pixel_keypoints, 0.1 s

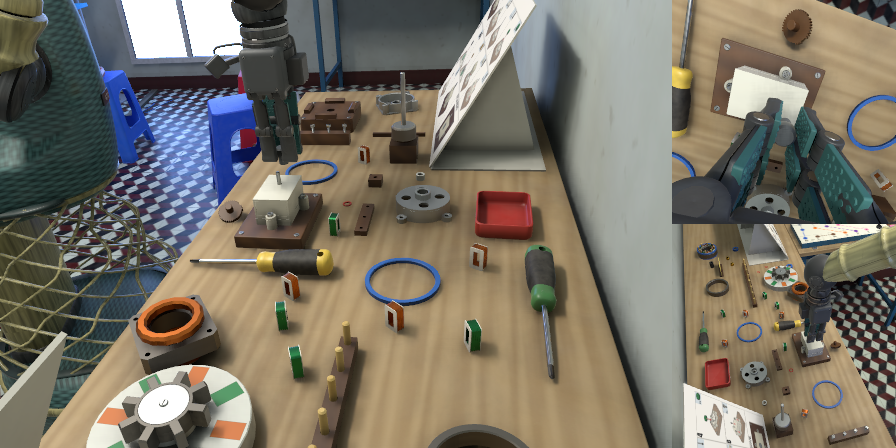R -79 -113 806, 9 85 52, 19 -52 83, 15. Camera 423, -8 -86 -51

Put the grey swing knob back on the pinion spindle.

R425263491435394494440381488
